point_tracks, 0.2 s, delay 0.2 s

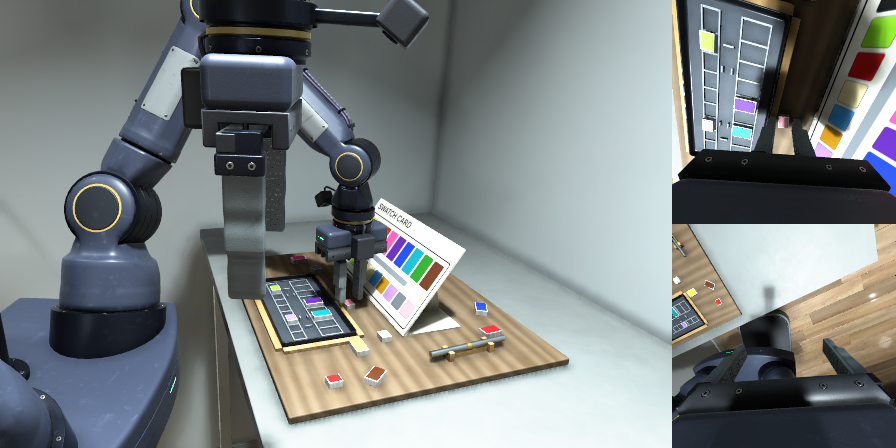R -51 12 338, -4 95 31, 1 31 -95, 110. L 22 117 828, -4 95 31, 88 -12 47, 23. Base. Camera 406, 4 -95 -31
0: (258.7, 56.9, 0.301)
1: (271.5, 212.9, 0.400)
2: (244.4, 280.2, 0.276)
10: (351.5, 224.5, 0.791)
11: (358.9, 289.6, 0.838)
12: (337.0, 294.3, 0.818)
base: (0.000, 0.000, 0.000)

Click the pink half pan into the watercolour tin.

0: (258.5, 57.0, 0.301)
1: (271.4, 213.1, 0.400)
2: (244.4, 280.2, 0.276)
10: (350.9, 229.0, 0.792)
11: (358.4, 293.7, 0.840)
12: (336.4, 298.5, 0.819)
